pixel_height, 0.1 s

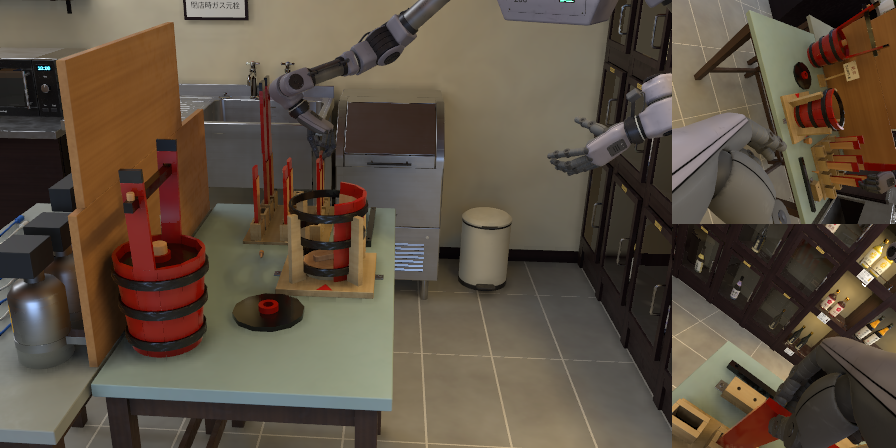R -44 589 2073, 0 100 0, 100 0 -9, 4, tips 15 37 123, 21 56 125, 5 56 124, -11 40 62, -27 38 56. L 543 432 1646, -59 8 81, 56 -67 48, 96, tips 15 12 123, 26 -105 124, 5 -106 125, -16 -106 122, -40 -102 103. Base. Camera 795, 0 37 93, 100 0 0

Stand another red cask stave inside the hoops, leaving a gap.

R320153207500500500496t506536480i498479490m500482490r500500497l500500498 L566138363t500500500i500500500m500500500 B500500500
